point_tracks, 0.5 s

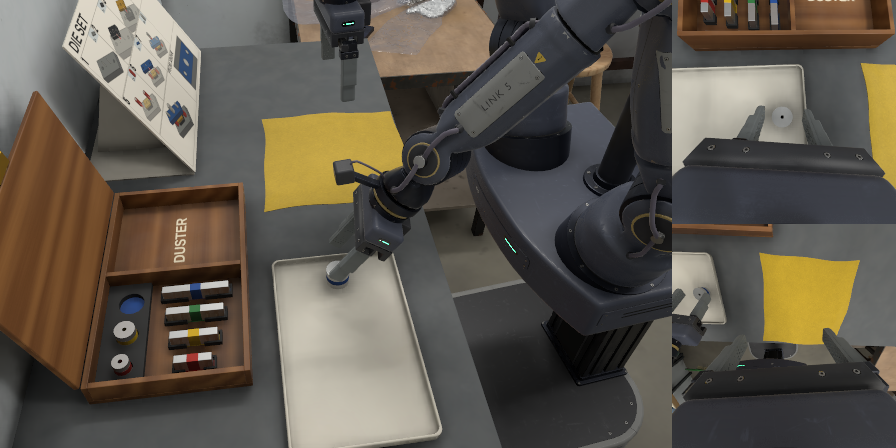R 2 -233 928, 0 70 72, -25 -70 67, 110. L 4 46 883, -54 59 60, -1 -72 70, 54. Base. Camera 725, 1 -70 -72
0: (336.9, -5.6, 0.842)
1: (347.6, 93.8, 0.884)
2: (326.3, 48.9, 0.972)
10: (386.6, 204.3, 0.811)
11: (337.7, 236.1, 0.909)
12: (338.5, 274.5, 0.857)
base: (0.000, 0.000, 0.000)

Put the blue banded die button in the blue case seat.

0: (337.3, -5.6, 0.842)
1: (347.8, 93.8, 0.884)
2: (326.5, 48.8, 0.972)
10: (385.8, 211.9, 0.821)
11: (337.6, 242.6, 0.919)
12: (338.4, 280.9, 0.867)
